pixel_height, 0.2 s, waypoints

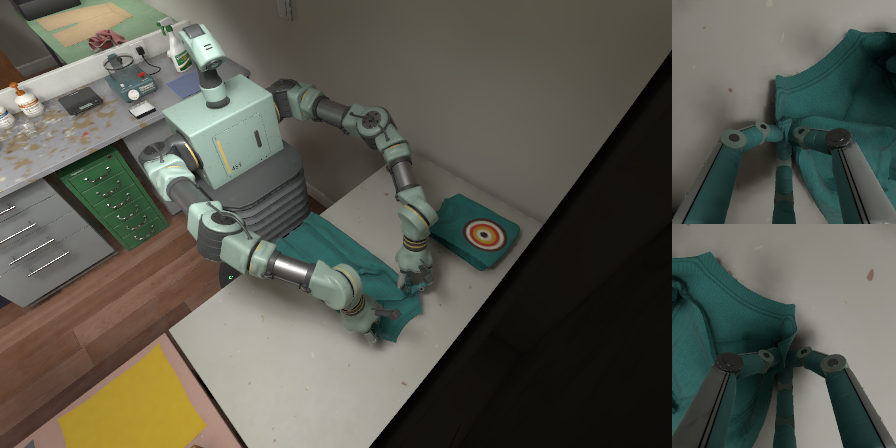R 43 873 341, 30 95 -2, -68 20 -70, 1, tips 0 -11 144, 6 5 142, -6 5 142. L 158 872 455, 1 95 -30, -74 -19 -64, 2, tips 0 11 144, 7 -5 142, -7 -4 142. Base. Camera 901, -4 78 62, 100 6 0

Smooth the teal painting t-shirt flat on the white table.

R371328029500500500499t500506496i494495496m507495495 L411286031500500500498t500494496i492505495m507505495 B500500500
